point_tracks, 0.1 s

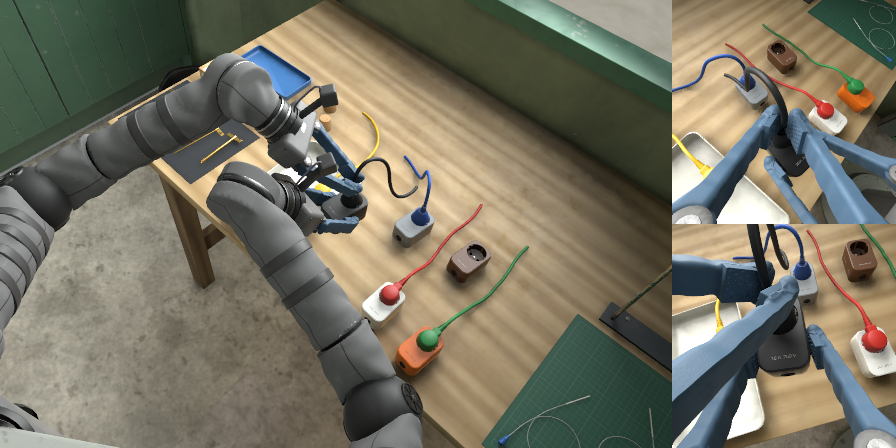R 2 -20 927, 51 6 86, 61 68 -41, 48. L 28 -69 892, 68 50 54, -17 82 -55, 7. Camera 1713, 6 -56 -82
0: (297.2, 205.0, 0.824)
1: (324.4, 198.5, 0.941)
2: (348.4, 224.6, 0.913)
10: (300.8, 140.3, 0.827)
11: (350.3, 188.4, 0.884)
12: (352.7, 176.1, 0.899)

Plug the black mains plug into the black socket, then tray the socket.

0: (297.2, 203.5, 0.822)
1: (326.5, 198.6, 0.937)
2: (347.1, 221.0, 0.913)
10: (300.3, 143.9, 0.830)
11: (349.7, 190.3, 0.889)
12: (351.5, 181.2, 0.900)
